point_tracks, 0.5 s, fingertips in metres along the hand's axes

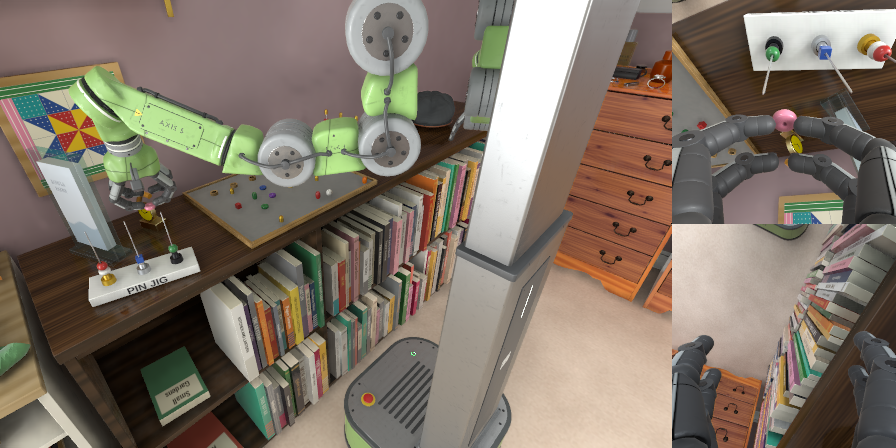R 482 -301 1271, 3 83 55, -93 -18 32, 126, tips 18 -74 147, 18 74 147, -18 74 147, -18 -74 147. L -405 -50 787, -12 61 78, -90 27 -35, 14, tips 18 15 131, 18 -15 131, -18 -12 129, -18 12 130. Base. Camera 549, -3 -83 -55
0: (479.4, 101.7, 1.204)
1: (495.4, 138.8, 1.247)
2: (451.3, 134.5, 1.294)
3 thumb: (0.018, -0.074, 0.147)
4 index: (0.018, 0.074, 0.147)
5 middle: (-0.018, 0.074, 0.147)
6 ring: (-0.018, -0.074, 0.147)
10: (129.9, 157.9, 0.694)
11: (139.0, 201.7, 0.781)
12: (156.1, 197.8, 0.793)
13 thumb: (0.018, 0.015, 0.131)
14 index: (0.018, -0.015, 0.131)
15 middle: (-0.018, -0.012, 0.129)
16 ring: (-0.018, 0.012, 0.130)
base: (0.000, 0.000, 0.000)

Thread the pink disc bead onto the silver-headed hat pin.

0: (479.4, 101.7, 1.204)
1: (495.3, 138.8, 1.247)
2: (451.3, 134.5, 1.294)
10: (95.6, 162.5, 0.648)
11: (111.8, 207.9, 0.737)
12: (122.6, 205.3, 0.745)
13 thumb: (0.018, 0.013, 0.130)
14 index: (0.018, -0.010, 0.129)
